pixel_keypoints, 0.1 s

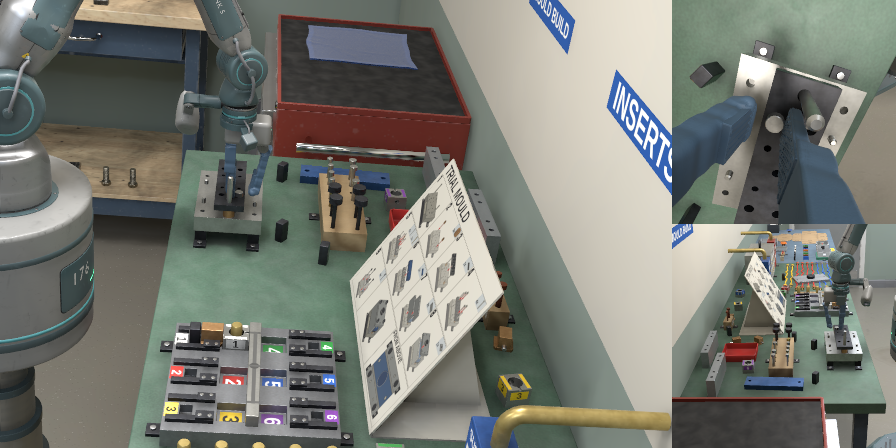R -191 -66 1878, -10 87 48, -99 -6 -9, 25. Base. Camera 967, 11 -87 -48

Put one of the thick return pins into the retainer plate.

R402359500 B500500500
